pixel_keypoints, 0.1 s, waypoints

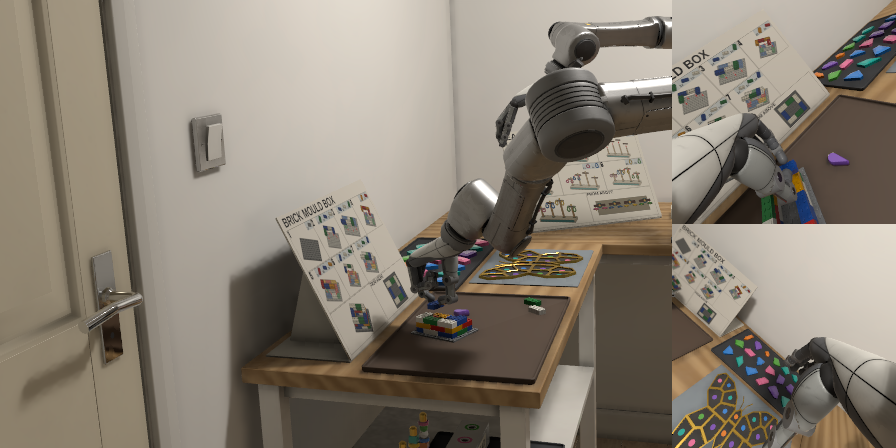R 441 -191 2015, 7 98 19, -97 2 24, 104, tips 9 -10 133, 25 112 135, 7 113 135, -11 113 131. L 187 147 1660, 8 96 28, 78 12 -62, 1, tips 18 -38 122, 19 -64 124, 7 -48 71, -10 -45 64. Camera 528, -6 -98 -19

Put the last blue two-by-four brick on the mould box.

R690294500719372500664375500 L588530504599623501592621499t500497499i500503499m500500500r500500500
